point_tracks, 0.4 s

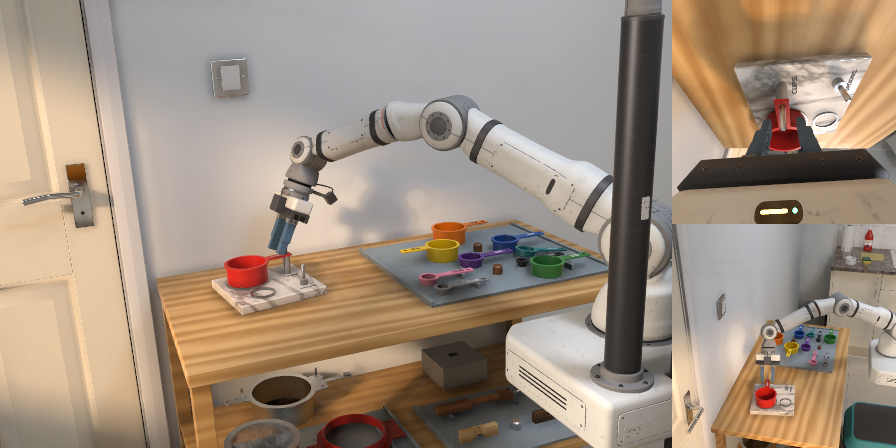R -133 52 1603, -33 94 5, 48 21 -85, 35. Base. Camera 571, -6 -96 -27
0: (293.7, 196.0, 1.597)
1: (271.7, 242.8, 1.626)
2: (281.6, 248.6, 1.579)
base: (0.000, 0.000, 0.000)

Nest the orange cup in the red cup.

0: (324.2, 184.9, 1.625)
1: (301.7, 230.9, 1.655)
2: (312.1, 236.3, 1.607)
